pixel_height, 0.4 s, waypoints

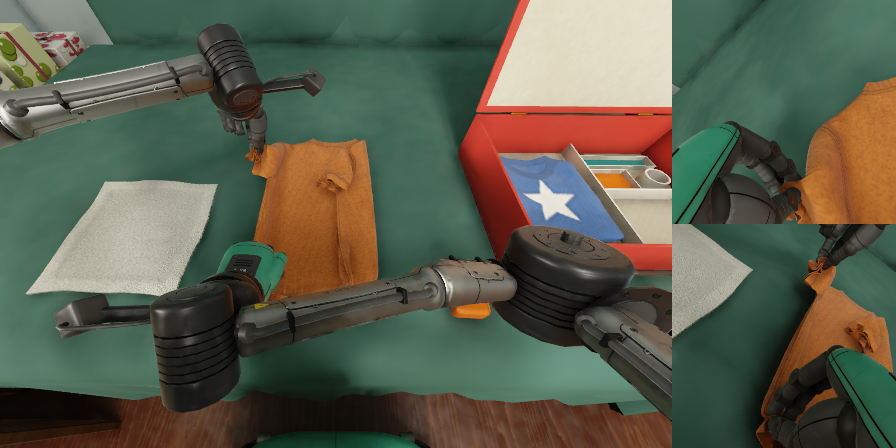R -131 387 139, -12 99 0, 2 0 100, 0, tips 16 44 122, 23 56 125, 6 53 123, -10 43 56, -22 42 51. L -155 346 408, -12 99 -5, 27 -1 -96, 0, tips 20 -46 121, 25 -59 125, 8 -52 123, -10 -43 56, -22 -42 51. Base. Head 0 27. Camera 434, 0 83 55, 100 0 0

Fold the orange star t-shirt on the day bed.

R258287054500500506500t503527485i498484493m499489494r500499501l501500500 L274140106500501500500t500474486i495518493m497510493r500500500l500500500 B500500500
